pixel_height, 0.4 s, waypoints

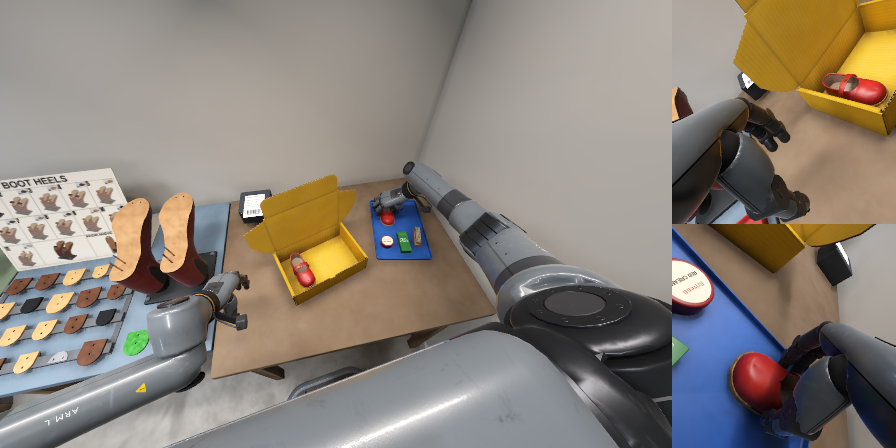R 207 686 606, 4 97 25, -100 4 3, 48, tips 17 14 124, 26 77 125, 6 80 125, -15 75 121. L -249 576 204, -1 100 0, 9 0 -100, 62, tips 17 -8 123, 27 -86 124, 6 -86 125, -16 -87 121. Base. Head -17 52. Camera 714, 0 78 62, 100 0 0

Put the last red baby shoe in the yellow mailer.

R386208045500500500485t501515498i499491499m500492499r500496499 L239299138500499500500t500500500i500500500m500500500r500500500 E501500
